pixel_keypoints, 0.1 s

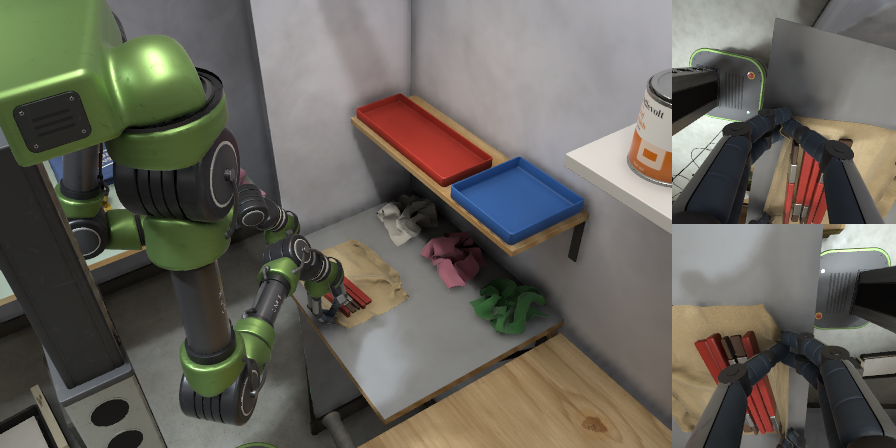R -14 201 1434, 9 75 66, -83 42 -36, 0, tips 0 -2 145, 12 5 148, -12 1 146. L -118 102 1572, 7 76 64, 80 -42 42, 0, tips 0 6 146, 12 -1 147, -12 -3 147. Base. Camera 1997, -7 -76 -64

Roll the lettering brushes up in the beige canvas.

R489573499499624500489633498t500521487i500481490m500486492 L446502499t500477487i500518490m500519490 B500500500
